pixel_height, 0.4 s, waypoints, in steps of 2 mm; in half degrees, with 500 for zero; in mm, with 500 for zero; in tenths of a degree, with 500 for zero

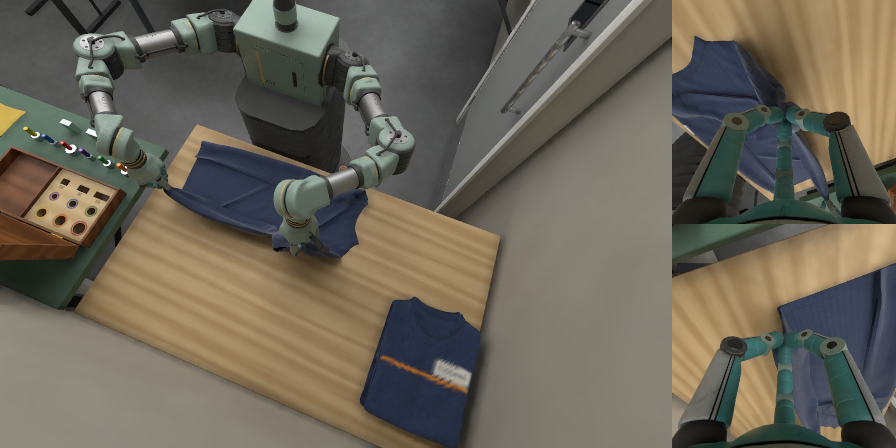R -514 902 436, 0 100 0, 91 0 41, 1, tips 0 -9 145, 7 5 143, -6 5 143. L -65 819 229, -3 99 -11, -27 -12 -96, 3, tips 0 11 145, 8 -4 144, -8 -4 144. Base. Camera 1822, 4 94 33, 100 -4 0

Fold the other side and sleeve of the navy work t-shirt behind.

R167178457500500500499t500506497i494495496m507495495 L306225500506500498497t500494497i491504495m509504495
